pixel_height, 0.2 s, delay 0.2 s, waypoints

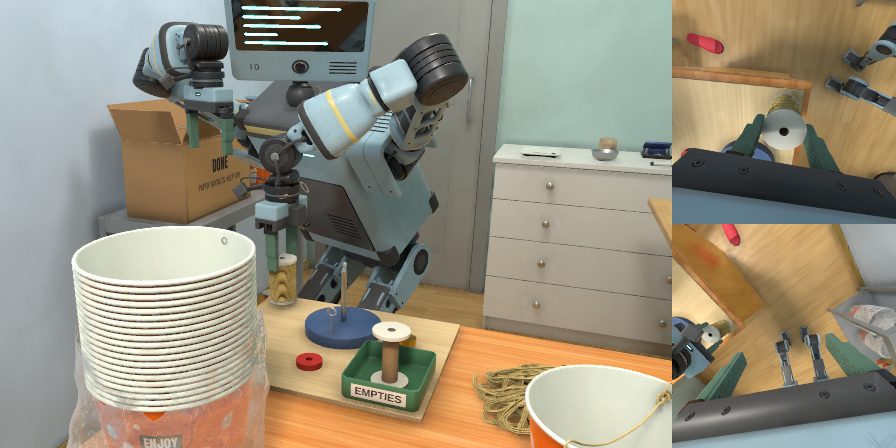R -261 191 1263, 0 100 0, -72 0 70, 110. L -98 387 1104, 0 100 0, 47 0 88, 54. Base. Camera 485, 0 27 96, 100 -2 0

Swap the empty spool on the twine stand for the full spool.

R209145294 L296229168500486500494 B500500500
